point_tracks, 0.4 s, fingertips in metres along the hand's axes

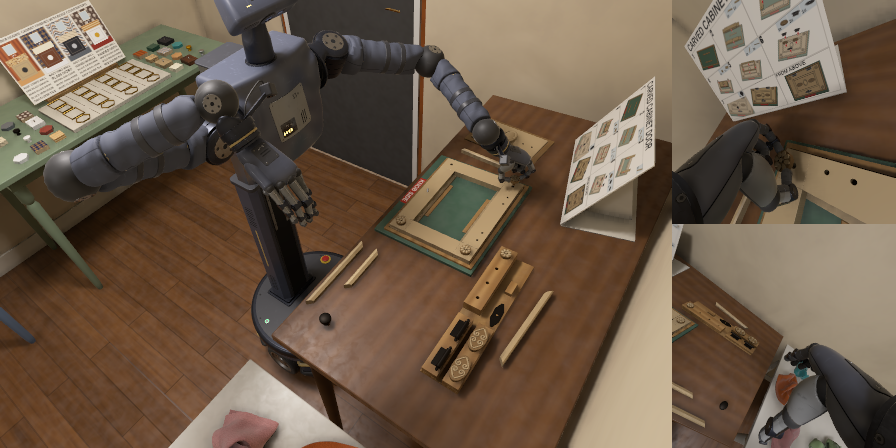R -90 -44 884, 11 68 72, 78 39 -49, 96, tips 15 -12 123, 21 106 124, 4 106 125, -13 107 122, -28 104 102. L 548 -132 1420, 12 68 73, -99 17 1, 14, tips 17 -27 106, 17 -67 108, 6 -45 63, -10 -42 56, -22 -42 51. Base. Camera 1052, -11 -68 -72
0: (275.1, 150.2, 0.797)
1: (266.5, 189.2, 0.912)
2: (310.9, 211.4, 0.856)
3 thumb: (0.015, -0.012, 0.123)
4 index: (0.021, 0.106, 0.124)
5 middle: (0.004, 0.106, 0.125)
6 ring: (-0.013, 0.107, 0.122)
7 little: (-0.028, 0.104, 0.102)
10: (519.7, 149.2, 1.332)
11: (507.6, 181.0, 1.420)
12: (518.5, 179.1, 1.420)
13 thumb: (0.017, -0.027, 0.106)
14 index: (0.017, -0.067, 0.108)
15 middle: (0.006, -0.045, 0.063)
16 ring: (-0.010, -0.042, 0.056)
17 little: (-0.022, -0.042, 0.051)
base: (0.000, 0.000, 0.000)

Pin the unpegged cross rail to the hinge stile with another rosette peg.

0: (275.2, 150.3, 0.797)
1: (266.6, 189.3, 0.912)
2: (311.0, 211.5, 0.856)
10: (519.1, 150.4, 1.336)
11: (509.3, 182.0, 1.423)
12: (515.7, 180.8, 1.423)
13 thumb: (0.018, -0.033, 0.104)
14 index: (0.018, -0.059, 0.105)
16 ring: (-0.011, -0.042, 0.056)
